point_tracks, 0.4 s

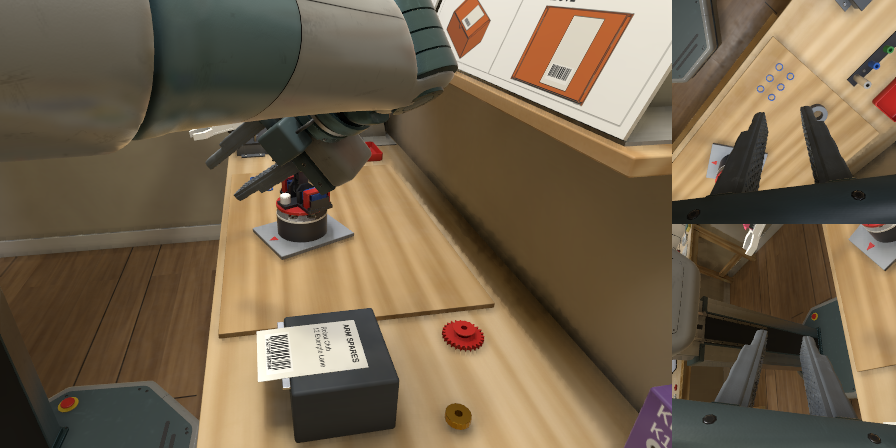R -118 -58 527, -64 26 73, 62 74 27, 36. L -216 -346 960, 17 87 46, 51 -48 72, 36. Camera 433, 0 -88 -47
0: (291.3, 129.9, 0.440)
1: (215.2, 153.5, 0.519)
2: (248.5, 191.1, 0.535)
10: (215.0, -5.4, 0.905)
11: (240.4, 54.9, 0.980)
12: (222.4, 60.7, 0.940)

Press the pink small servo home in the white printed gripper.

0: (295.6, 142.7, 0.500)
1: (230.3, 131.8, 0.580)
2: (249.6, 171.8, 0.600)
10: (211.3, 4.3, 1.011)
11: (237.1, 56.7, 1.088)
12: (223.0, 62.9, 1.046)
